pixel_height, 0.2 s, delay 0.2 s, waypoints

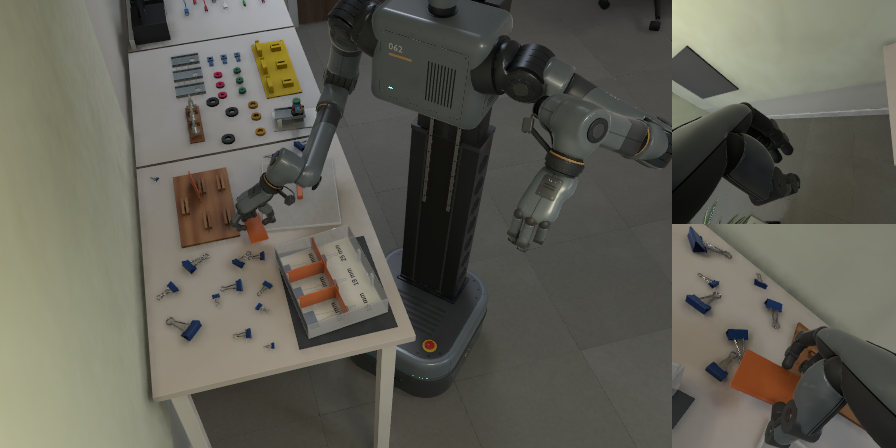R -260 1336 1206, 0 100 1, -98 0 -18, 26, tips 17 18 108, 27 75 109, 6 45 64, -14 43 56. L 321 911 793, 2 100 5, 58 -5 81, 24, tips 16 -27 123, 25 -67 125, 6 -67 124, -13 -40 67. Base. Camera 1383, -2 74 67, 100 3 0

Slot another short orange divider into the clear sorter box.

R252214093500501500485t501507499i499493498m500500500r500500500 L525231473500500501501t500500500i500500500m500500500r500500500 B501500500
